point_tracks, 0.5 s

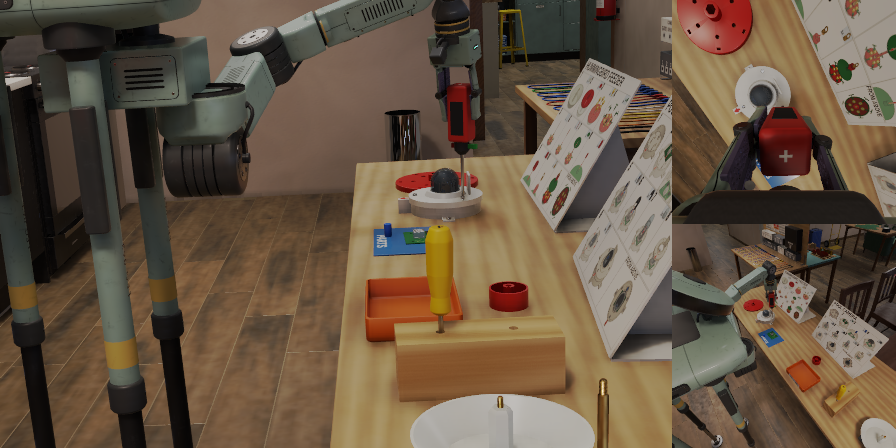R 239 -218 1855, 16 90 40, 85 7 -52, 41. Base. Camera 1291, -6 -96 -26
0: (453.5, 46.7, 1.807)
1: (446.1, 108.0, 1.871)
2: (475.7, 108.5, 1.839)
base: (0.000, 0.000, 0.000)

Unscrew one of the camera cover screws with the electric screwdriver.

0: (454.0, 51.8, 1.812)
1: (449.6, 113.1, 1.871)
2: (473.6, 113.3, 1.845)
